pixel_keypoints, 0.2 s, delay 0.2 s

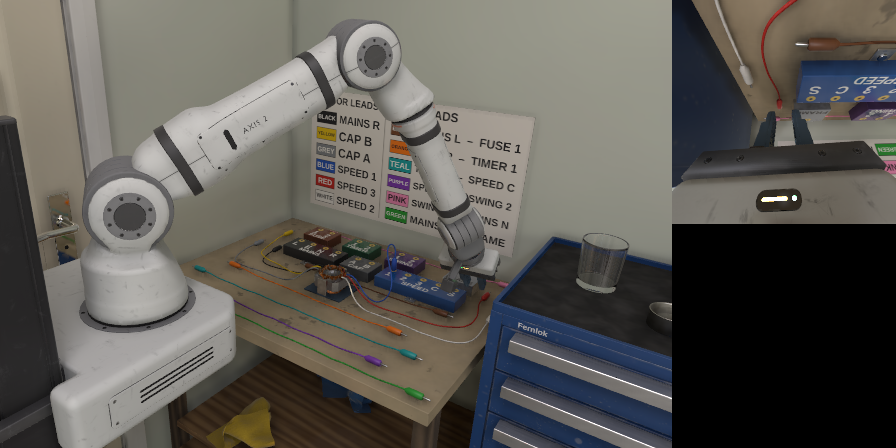R 300 125 1174, 31 54 78, -86 -18 47, 23. Base. Camera 602, 3 -93 -36

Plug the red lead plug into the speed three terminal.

R627551507647597501629587505 B500500500
